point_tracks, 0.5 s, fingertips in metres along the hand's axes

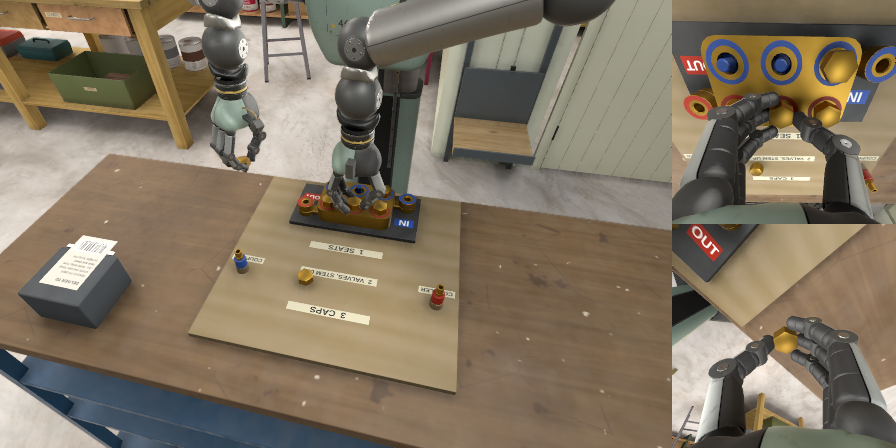R -199 -141 844, -3 72 70, -73 46 -51, 22, tips 0 -19 145, 23 12 145, 0 21 147, -23 14 145. L 41 -46 809, 2 70 71, 96 20 -22, 23, tips 0 18 144, 23 -14 146, 0 -23 147, -23 -14 145. Base. Camera 618, -2 -70 -71
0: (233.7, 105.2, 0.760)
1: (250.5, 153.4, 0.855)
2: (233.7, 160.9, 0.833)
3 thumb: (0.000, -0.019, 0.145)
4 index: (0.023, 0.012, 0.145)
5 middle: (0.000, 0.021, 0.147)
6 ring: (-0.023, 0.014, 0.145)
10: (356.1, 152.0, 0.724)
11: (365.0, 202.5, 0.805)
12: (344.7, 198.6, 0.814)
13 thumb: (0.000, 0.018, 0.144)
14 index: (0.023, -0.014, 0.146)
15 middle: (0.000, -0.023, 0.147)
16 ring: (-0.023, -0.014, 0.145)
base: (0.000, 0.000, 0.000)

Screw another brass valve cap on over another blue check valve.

0: (233.6, 105.2, 0.760)
1: (247.6, 154.6, 0.851)
2: (236.5, 159.5, 0.837)
3 thumb: (0.000, -0.012, 0.143)
4 index: (0.023, 0.013, 0.145)
5 middle: (0.000, 0.011, 0.144)
6 ring: (-0.023, 0.014, 0.146)
10: (355.9, 152.3, 0.723)
11: (356.8, 205.2, 0.799)
12: (352.2, 196.5, 0.818)
13 thumb: (0.000, 0.012, 0.143)
14 index: (0.023, -0.012, 0.146)
15 middle: (0.000, -0.014, 0.145)
16 ring: (-0.023, -0.012, 0.145)
